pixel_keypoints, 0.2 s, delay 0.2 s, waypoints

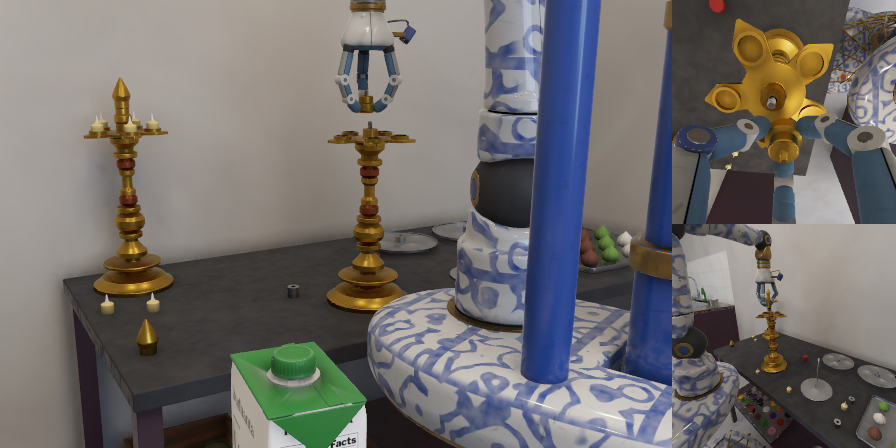R 51 -202 1195, -1 97 23, 10 23 -97, 26, tips 0 -21 146, 18 10 145, -18 10 145. Base. Camera 443, 0 -97 -24

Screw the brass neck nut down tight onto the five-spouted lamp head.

R533214514531322508533323520t500507497i491496496m509494496 B500500500
